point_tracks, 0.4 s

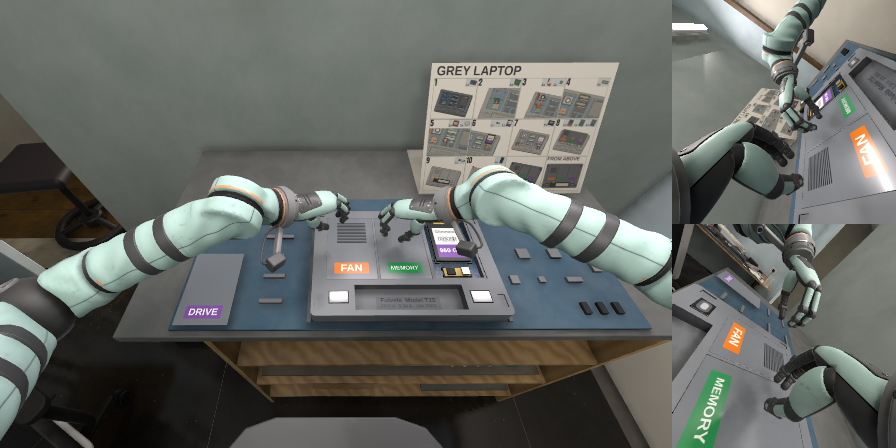R 118 20 573, -18 56 81, -87 -47 14, 21, tips 13 23 105, 20 56 105, 5 56 105. L -6 -5 538, 24 34 91, -83 55 2, 20, tips 13 -23 104, 20 -56 105, 5 -55 105. Base. Head 0 43. Camera 525, 0 -64 -77
0: (418.0, 194.4, 0.476)
1: (402.7, 237.5, 0.570)
2: (384.5, 228.0, 0.575)
3: (0.013, 0.023, 0.105)
4: (0.020, 0.056, 0.105)
5: (0.005, 0.056, 0.105)
10: (311.5, 192.7, 0.429)
11: (322.9, 226.0, 0.538)
12: (340.5, 214.4, 0.538)
13: (0.013, -0.023, 0.104)
14: (0.020, -0.056, 0.105)
15: (0.005, -0.055, 0.105)
base: (0.000, 0.000, 0.000)
head: (-0.001, 0.752)

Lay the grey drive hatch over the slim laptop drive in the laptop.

0: (415.2, 192.2, 0.470)
1: (400.2, 236.2, 0.564)
2: (381.8, 226.6, 0.569)
10: (304.7, 193.9, 0.429)
11: (317.4, 227.5, 0.538)
12: (335.0, 215.8, 0.537)
14: (0.020, -0.055, 0.106)
